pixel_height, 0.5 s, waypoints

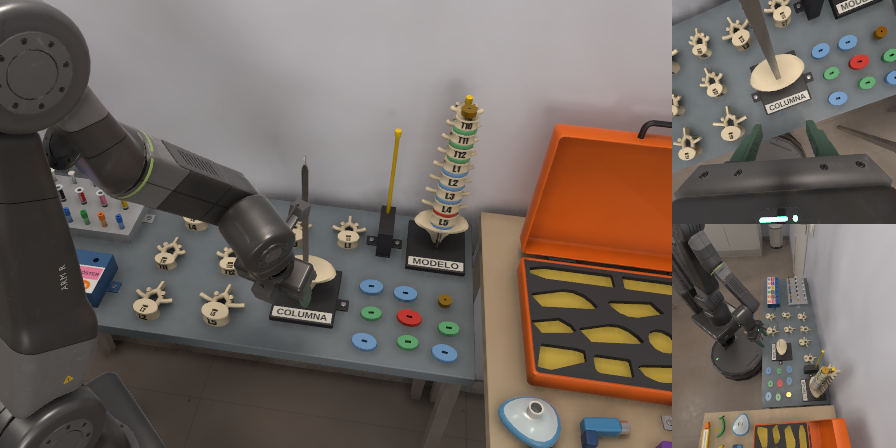R -58 762 570, 11 94 31, 92 3 -40, 62. Base. Camera 903, 2 72 69, 100 -3 0

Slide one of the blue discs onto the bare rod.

R352318074508489494500 B500500500
